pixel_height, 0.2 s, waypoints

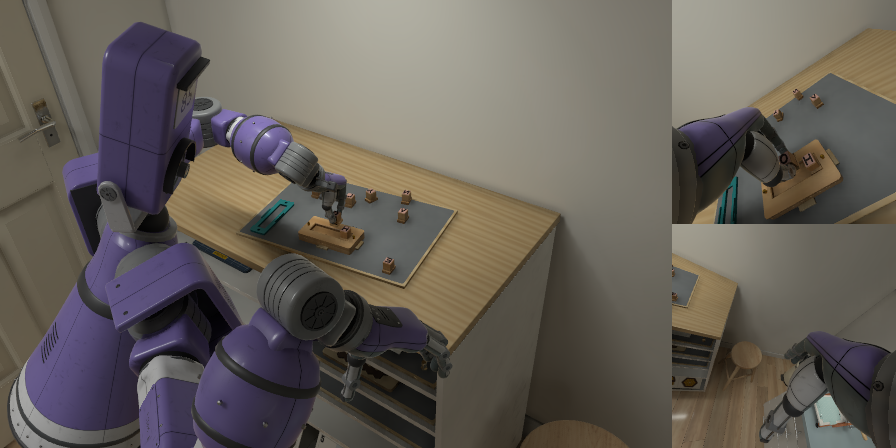R 20 632 525, 0 100 0, 91 0 42, 96, tips 15 -12 123, 21 106 124, 4 106 125, -13 107 122. L -67 879 1207, 0 100 0, -50 0 -87, 7, tips 16 -31 124, 16 -60 125, 6 -45 63, -10 -43 56. Base. Camera 961, -4 60 80, 100 7 0

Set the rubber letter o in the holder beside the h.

R389373329 L335214082500500500493t502483495i502516494m500500500r500500500
